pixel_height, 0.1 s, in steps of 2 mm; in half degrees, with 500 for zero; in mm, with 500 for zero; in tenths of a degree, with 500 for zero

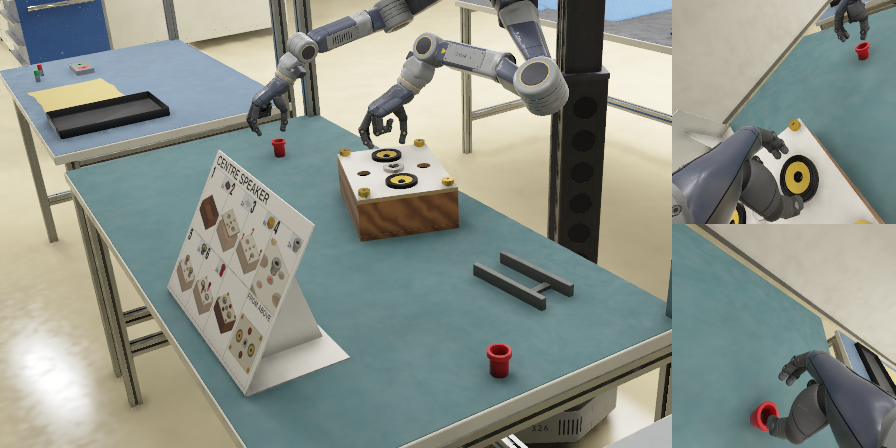R -239 724 2156, 0 100 0, -98 0 -21, 50, tips 14 14 124, 23 79 125, 6 80 125, -10 40 66, -22 39 59. L 64 668 1839, 0 100 0, 100 0 10, 60, tips 15 -9 124, 23 -84 125, 6 -84 125, -10 -40 66, -21 -39 59. Base. Camera 1630, -3 43 90, 100 8 0

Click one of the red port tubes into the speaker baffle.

R273131447500500500500 L385140481t500500500i500500500m500500500r500500500l500500500
